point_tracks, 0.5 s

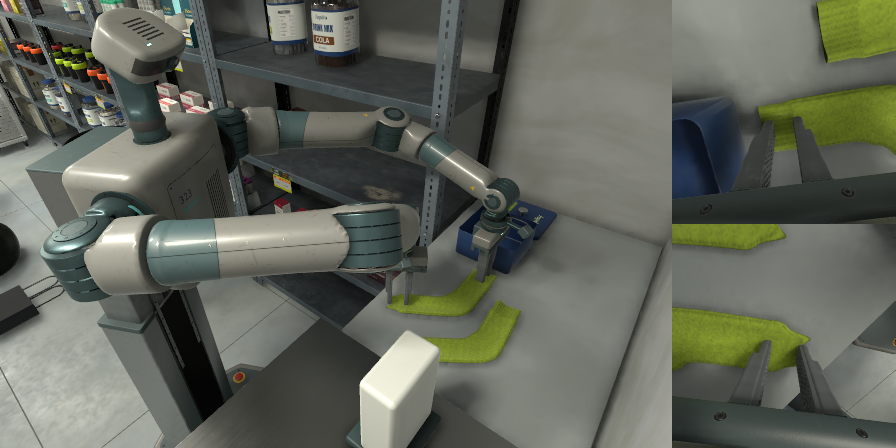R 165 198 1080, 5 81 59, -99 -5 15, 32. L 413 140 1139, 5 81 58, -67 46 -58, 24. Base. Camera 819, -5 -81 -59
0: (398.8, 263.5, 1.009)
1: (406.8, 298.1, 1.076)
2: (387.0, 296.7, 1.083)
10: (489.5, 239.3, 1.068)
11: (478.5, 277.2, 1.126)
12: (485.8, 268.9, 1.151)
base: (0.000, 0.000, 0.000)

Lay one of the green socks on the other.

0: (398.6, 265.7, 1.014)
1: (406.6, 300.0, 1.081)
2: (386.8, 298.5, 1.089)
10: (488.7, 241.5, 1.073)
11: (477.9, 279.2, 1.130)
12: (485.1, 270.8, 1.155)
